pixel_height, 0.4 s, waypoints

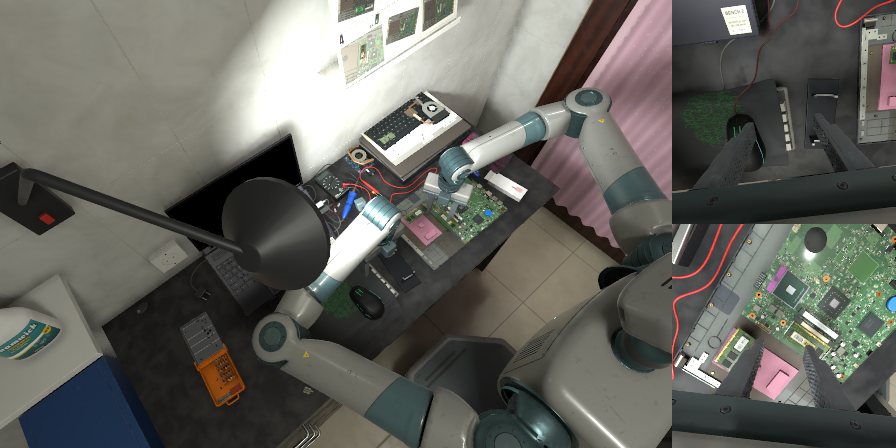R 269 1086 607, 0 100 -1, 91 -1 -41, 55. L 61 1012 419, 0 100 0, 77 0 64, 80. Base. Camera 1131, -5 88 47, 100 5 0

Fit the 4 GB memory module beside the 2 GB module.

R424210050499426500515 L376260119 B500500500
